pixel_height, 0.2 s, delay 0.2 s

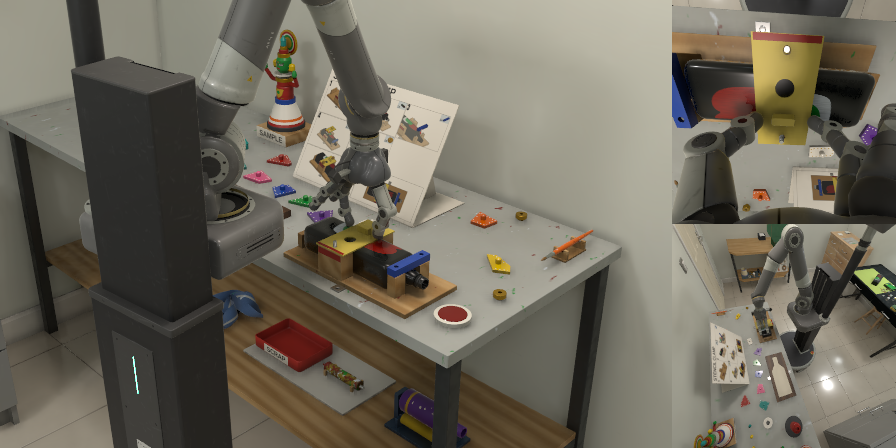R 52 853 1715, 0 100 0, -70 0 72, 60, tips 0 -40 176, 30 123 158, 0 43 178, -30 125 157. Base. Camera 950, 0 45 89, 100 1 0

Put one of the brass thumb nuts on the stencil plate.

R367209128500500500493t500501500i500501499m500494500r500501499
